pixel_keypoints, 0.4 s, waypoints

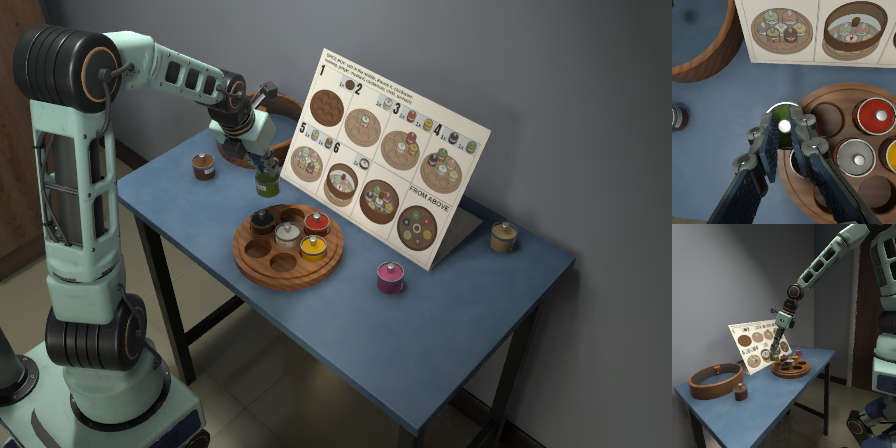R -139 -115 1393, 18 36 92, 91 29 -29, 14. Base. Camera 1053, 0 -71 -71

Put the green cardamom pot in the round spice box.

R436400504448438502457442504 B500500500
